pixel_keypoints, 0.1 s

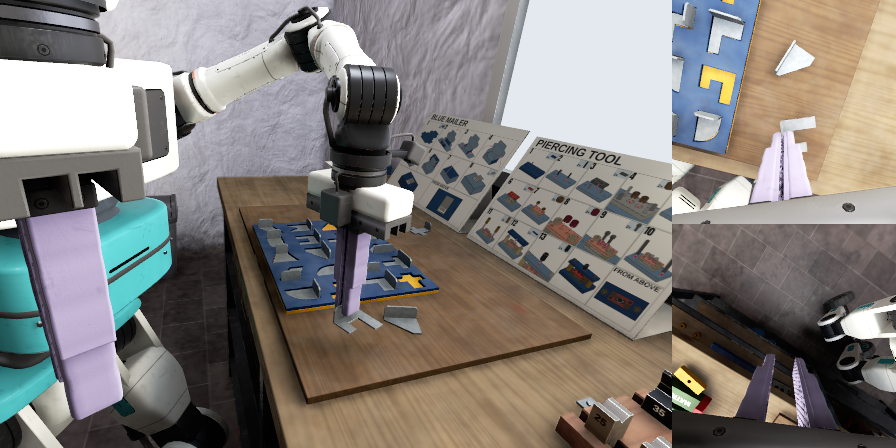R -145 85 217, -7 93 36, -70 -31 64, 24. L 15 104 495, -7 93 36, 69 31 -65, 1. Base. Camera 350, 8 -93 -36

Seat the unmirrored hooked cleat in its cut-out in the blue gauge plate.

R207414500 L521478556515603551511594551 B500500500
